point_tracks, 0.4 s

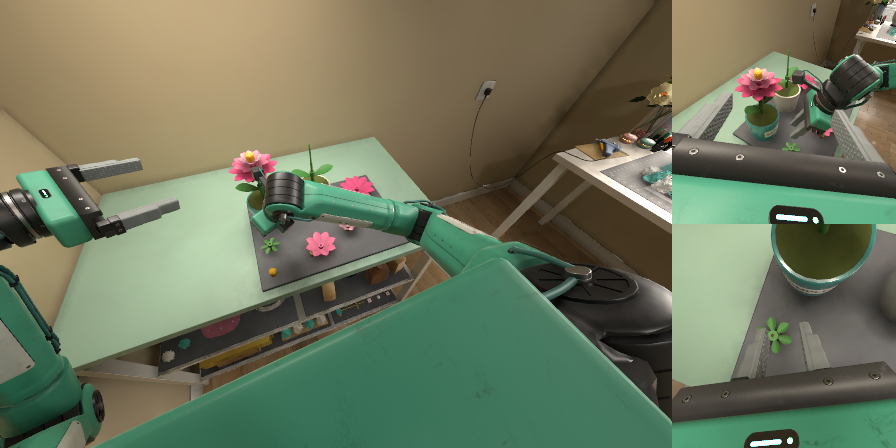R -178 3 617, -37 28 88, 65 -60 47, 34. L -305 -65 368, 59 -41 69, 75 59 -29, 110. Camera 1400, 0 -61 -79
0: (276.7, 209.5, 0.511)
1: (262.5, 230.2, 0.604)
2: (278.0, 218.4, 0.629)
10: (39.1, 210.9, 0.285)
11: (170.5, 206.0, 0.349)
12: (129.9, 162.9, 0.386)

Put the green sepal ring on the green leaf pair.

0: (271.8, 224.6, 0.529)
1: (258.6, 242.0, 0.623)
2: (274.0, 230.3, 0.648)
10: (39.4, 210.8, 0.285)
11: (170.7, 206.0, 0.349)
12: (130.1, 162.8, 0.386)
